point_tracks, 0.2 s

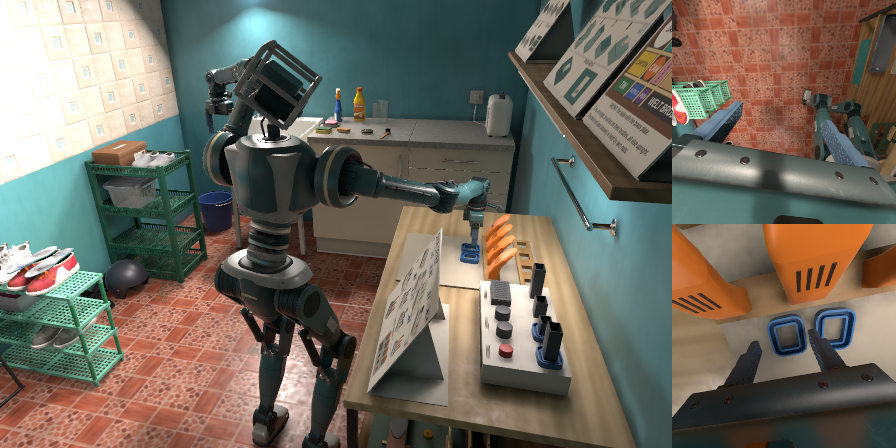R 515 53 1755, 4 90 43, -21 43 -88, 66. L -455 -370 1883, 2 90 43, 87 19 -46, 110. Base. Camera 870, -3 -90 -43
0: (475.6, 207.8, 1.703)
1: (472.3, 232.0, 1.793)
2: (473.3, 242.5, 1.717)
10: (217.8, 100.3, 1.832)
11: (234.2, 132.4, 1.853)
12: (209.6, 129.0, 1.913)
base: (0.000, 0.000, 0.000)

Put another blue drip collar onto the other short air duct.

0: (475.5, 209.0, 1.706)
1: (471.9, 233.3, 1.795)
2: (472.8, 243.7, 1.719)
10: (217.8, 100.3, 1.832)
11: (234.2, 132.3, 1.854)
12: (209.6, 129.0, 1.913)
